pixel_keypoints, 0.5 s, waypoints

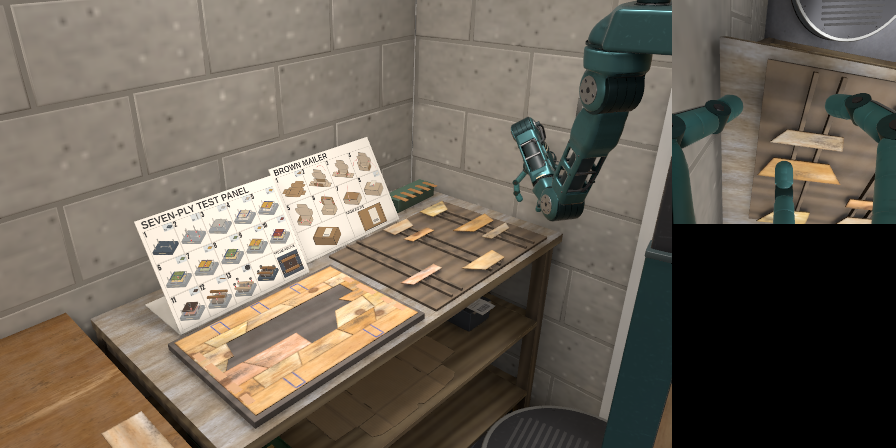R 614 -72 1784, 4 90 43, -92 20 -34, 80, tips 0 -48 152, 42 24 153, -42 24 152. Base. Camera 867, -3 -90 -44

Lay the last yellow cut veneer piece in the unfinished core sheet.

R647364538650410549635425526t500501500i500500500m501499500 B500500500
